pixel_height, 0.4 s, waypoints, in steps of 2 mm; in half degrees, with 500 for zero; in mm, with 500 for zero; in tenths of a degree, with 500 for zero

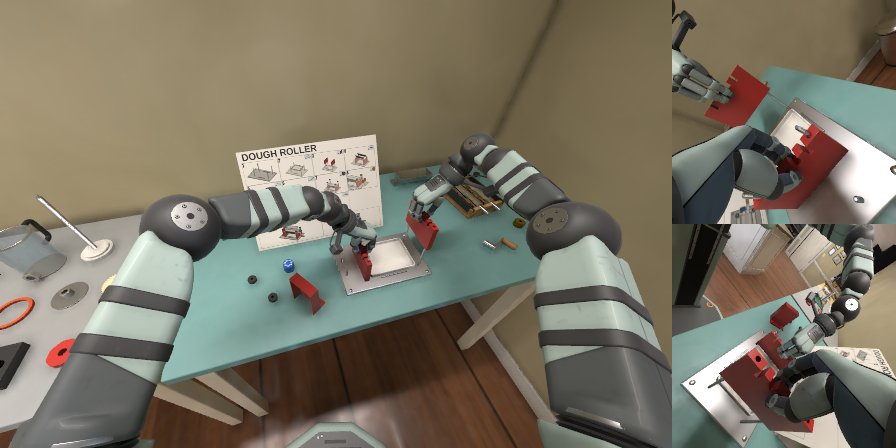R 230 458 472, 2 100 3, -96 3 -27, 8, tips 13 28 105, 20 49 105, 6 49 105, -8 36 47. L 72 545 429, -1 100 2, -97 0 -25, 8, tips 12 -28 104, 19 -49 105, 4 -49 105, -8 -36 47. Base. Camera 1480, 0 72 70, 100 0 0

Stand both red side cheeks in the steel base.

R419223498500500500492t503523491i498489496m498489494r500500500 L361249468500500500492t500478491i498513495m500510495r500500500 B500500500
